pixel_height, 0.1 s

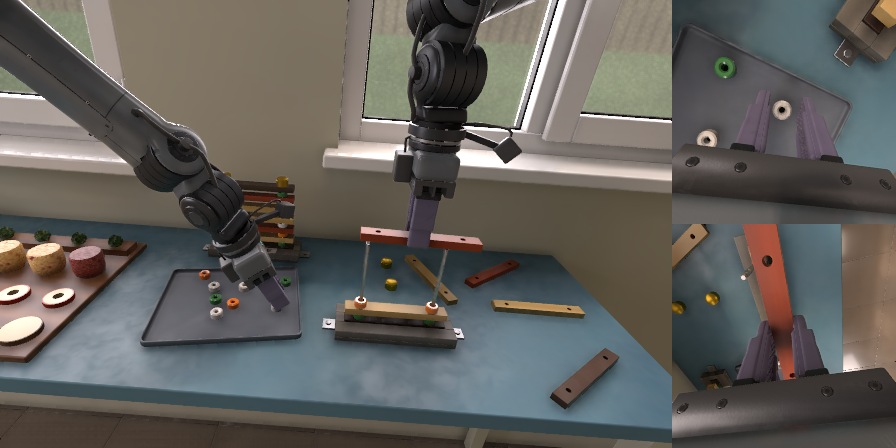R 130 226 435, -1 100 -3, -7 -3 -100, 21. L -79 392 494, 40 90 17, 39 0 -92, 30. Base. Camera 429, 3 45 89, 100 -6 0

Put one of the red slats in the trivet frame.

R409224207499497500479 L276294037500500500500 B500500500
